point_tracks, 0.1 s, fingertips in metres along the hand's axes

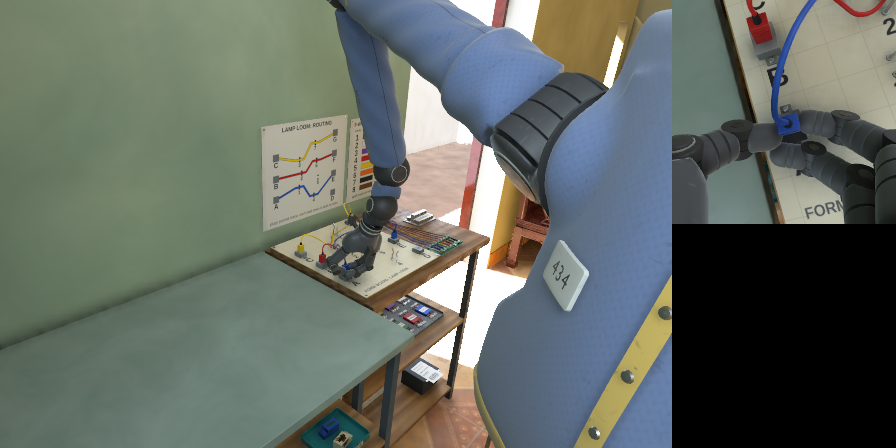R 25 138 1312, -34 69 63, 88 -1 48, 0, tips 0 -13 159, 15 20 160, -15 -1 156. Base. Camera 684, 5 -92 -40
0: (359.6, 243.5, 1.236)
1: (340.8, 271.7, 1.307)
2: (346.9, 271.2, 1.317)
3 thumb: (0.000, -0.013, 0.159)
4 index: (0.015, 0.020, 0.160)
5 middle: (-0.015, -0.001, 0.156)
base: (0.000, 0.000, 0.000)

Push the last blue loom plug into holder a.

0: (359.7, 244.8, 1.238)
1: (340.9, 272.8, 1.309)
2: (347.0, 272.4, 1.319)
3 thumb: (0.000, 0.000, 0.151)
4 index: (0.015, 0.000, 0.149)
5 middle: (-0.015, -0.004, 0.154)
